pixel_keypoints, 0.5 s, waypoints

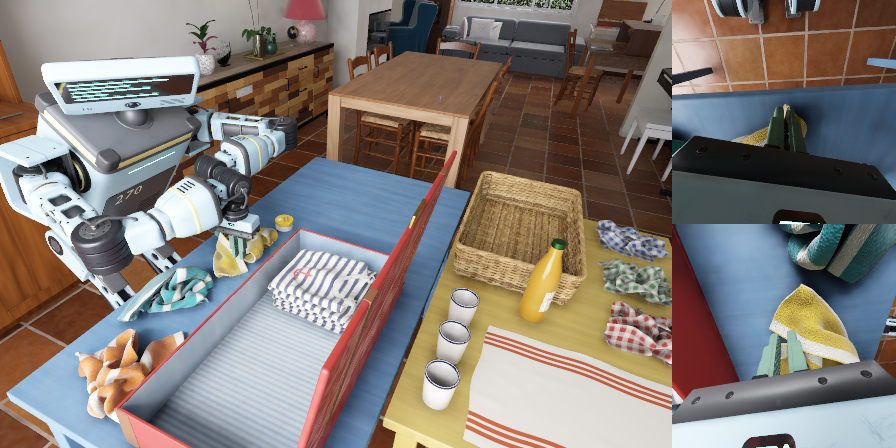R -262 79 1126, -5 84 54, -95 -21 24, 11. L -355 23 1274, -4 84 54, 66 -38 65, 3. Base. Camera 740, 4 -84 -54

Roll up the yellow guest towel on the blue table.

R399483496415544493391535499 L379458500386508498381511502 B500500500
